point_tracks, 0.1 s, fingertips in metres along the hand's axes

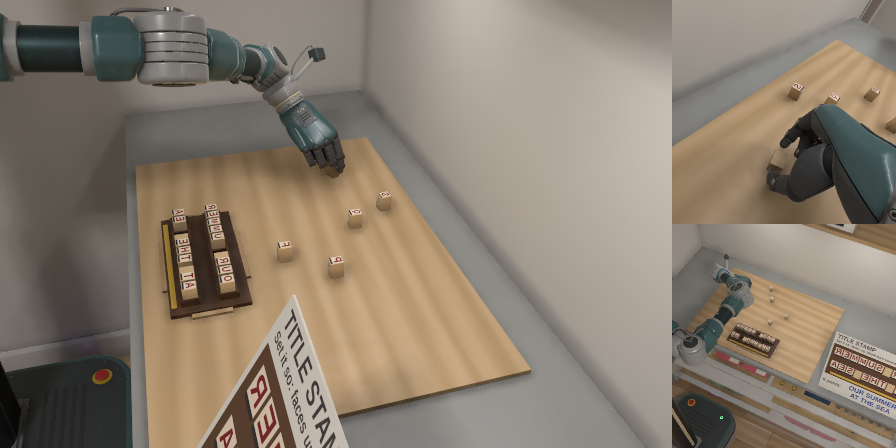R -8 -123 1213, 27 65 71, 57 48 -66, 21, tips 15 22 124, 15 71 126, 6 44 74, -10 40 66, -22 39 59. Base. Camera 643, 1 -82 -58
0: (313.0, 113.8, 1.128)
1: (325.1, 156.8, 1.226)
2: (336.7, 165.3, 1.199)
3 thumb: (0.015, 0.022, 0.124)
4 index: (0.015, 0.071, 0.126)
5 middle: (0.006, 0.044, 0.074)
6 ring: (-0.010, 0.040, 0.066)
7 little: (-0.022, 0.039, 0.059)
base: (0.000, 0.000, 0.000)

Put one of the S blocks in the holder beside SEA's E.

0: (313.0, 116.6, 1.131)
1: (324.9, 159.3, 1.229)
2: (336.6, 167.9, 1.202)
3 thumb: (0.015, 0.021, 0.124)
